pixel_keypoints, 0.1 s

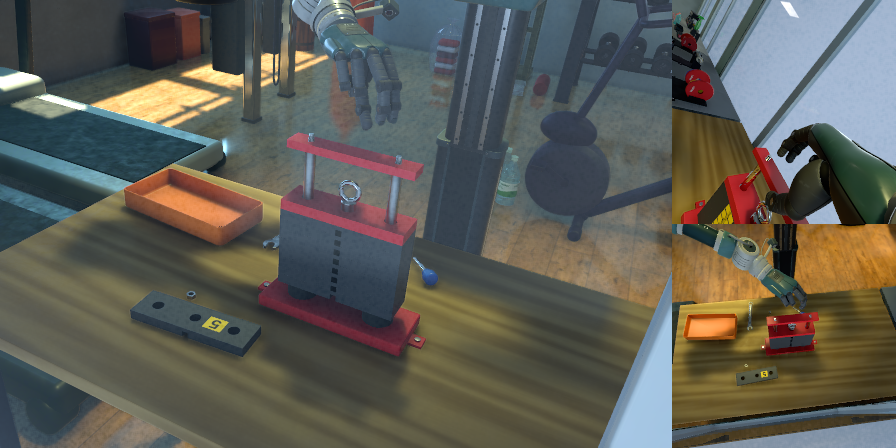R 54 -146 827, 13 99 8, 35 3 -93, 46, tips 15 16 125, 24 77 125, 6 77 125, -10 40 66, -21 39 59. Base. Camera 1395, 7 -87 -49

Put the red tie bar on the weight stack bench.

R531201472525340489533339478t500500500m500501500r500500500l500500500 B500500500
